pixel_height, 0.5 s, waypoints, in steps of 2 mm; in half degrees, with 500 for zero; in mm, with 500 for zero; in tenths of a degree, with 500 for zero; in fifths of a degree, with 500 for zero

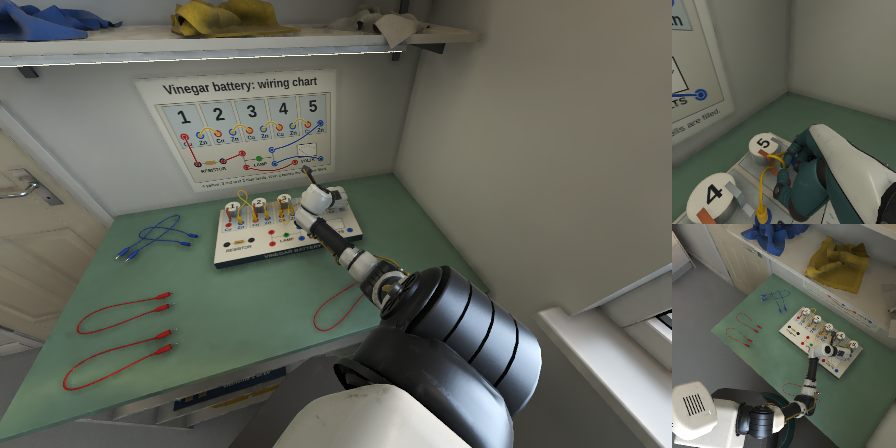R -17 564 674, -25 82 52, 86 -6 51, 0, tips 18 36 106, 19 53 109, 7 44 71, -10 40 63, -21 39 57. Base. Head -50 45. Camera 1483, 1 72 70, 100 -1 0

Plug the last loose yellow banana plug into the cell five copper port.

R329201458500500501501t504525482i505478482m500500493r500501493l500501495 B500500500
